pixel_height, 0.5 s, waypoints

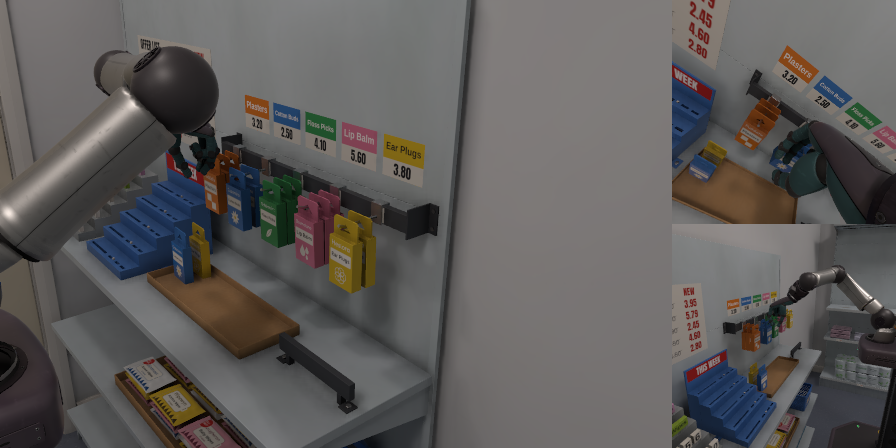R -265 353 1145, 4 99 12, 78 -11 62, 14, tips 15 32 125, 24 61 125, 7 61 125, -10 40 66, -21 40 59. Base. Camera 642, 0 37 93, 100 -1 0

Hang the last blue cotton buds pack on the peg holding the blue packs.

R167203189473505487499t499501500i500500500m500500500r500500500l500500500 B500500500
